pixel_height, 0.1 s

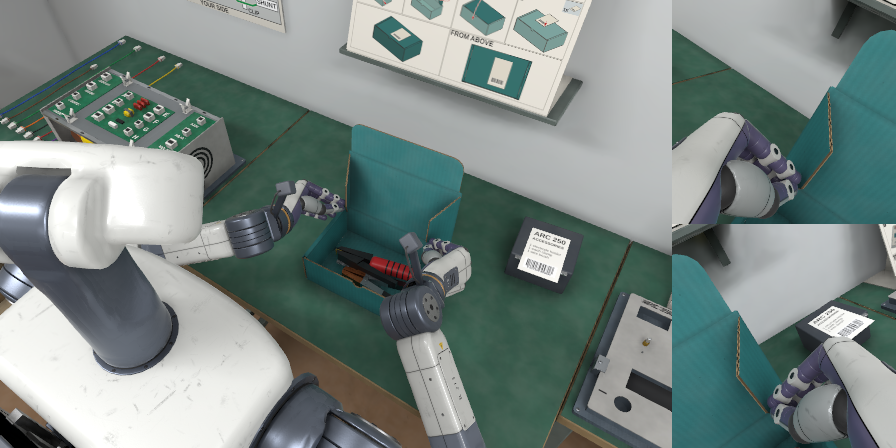R 142 761 575, -19 53 83, 98 0 22, 0, tips 14 43 123, 21 50 125, 4 49 126, -13 47 122, -28 49 109. L -34 761 686, 83 53 18, 22 0 -98, 0, tips 14 -43 124, 22 -50 125, 4 -49 126, -13 -47 121, -27 -49 110. Base. Camera 913, -4 77 64, 100 5 0

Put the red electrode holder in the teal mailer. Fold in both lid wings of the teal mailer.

R426238146500500500500t502505499i499497499m500499499r500504500l500504500 L350204147500500500500t502499500i499500500m500499499r500496500l500496500 B500500500
